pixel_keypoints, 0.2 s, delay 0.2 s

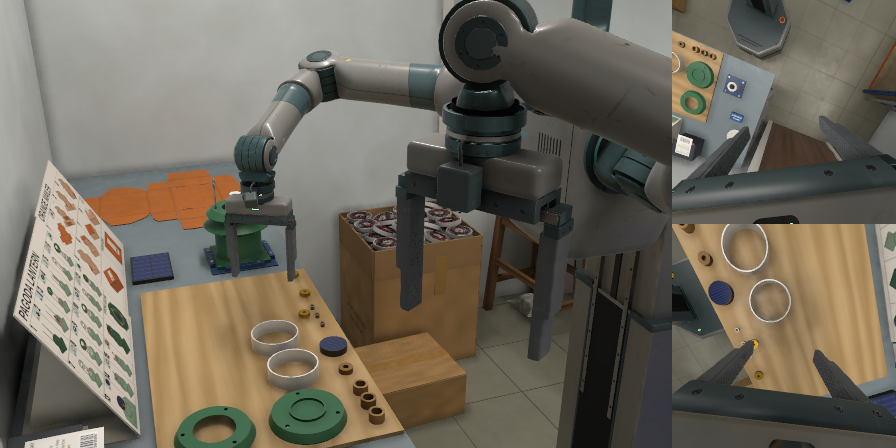R -153 101 1465, 2 92 39, -98 -6 19, 110. L 128 89 657, 2 93 38, 75 24 -62, 128. Base. Camera 770, -2 -93 -38

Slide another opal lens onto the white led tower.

R434552457468635458407628458 L641461499706679500570603500 B500500500
